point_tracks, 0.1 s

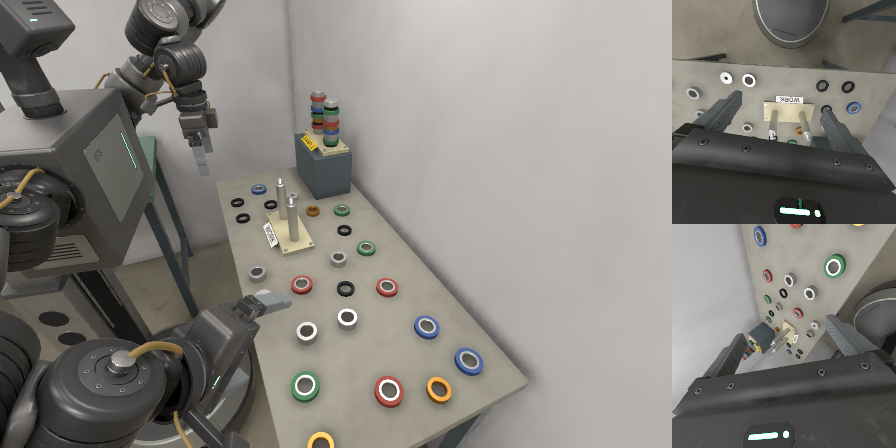R -101 153 413, 33 11 94, -50 87 7, 110. L -315 -160 760, -1 78 62, -23 -61 76, 110. Base. Camera 667, 1 -78 -62
0: (188.1, 369.2, 0.300)
1: (282.3, 297.4, 0.408)
2: (235.2, 380.2, 0.417)
10: (191.9, 107.0, 0.686)
11: (207.3, 146.0, 0.810)
12: (202.8, 170.0, 0.711)
base: (0.000, 0.000, 0.000)

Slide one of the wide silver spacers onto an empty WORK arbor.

0: (221.6, 341.5, 0.339)
1: (280.9, 268.6, 0.452)
2: (269.8, 357.2, 0.455)
10: (192.0, 107.1, 0.687)
11: (207.4, 146.0, 0.811)
12: (202.9, 170.0, 0.712)
